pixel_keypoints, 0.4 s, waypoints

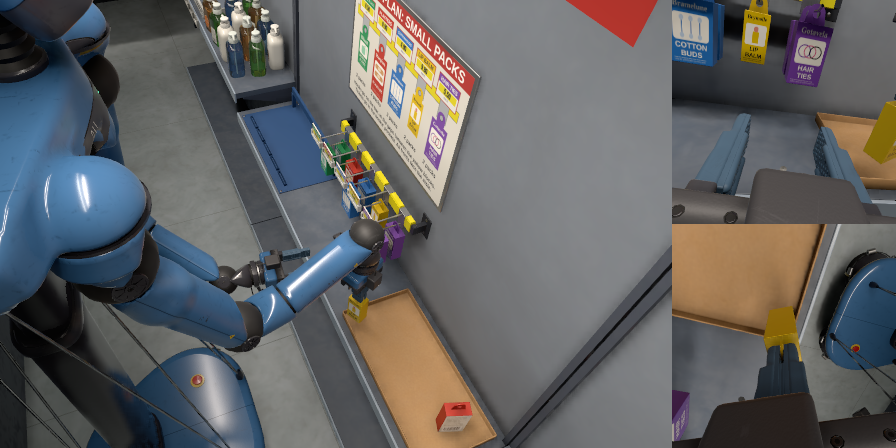R 57 173 1256, -4 66 75, -66 55 -51, 2. L -72 102 1361, 96 -19 22, 28 73 -62, 59. Base. Camera 1988, 4 -65 -76

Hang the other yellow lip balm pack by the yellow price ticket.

R508522535507565531502569536 L427582492477585491469550491 B500500500
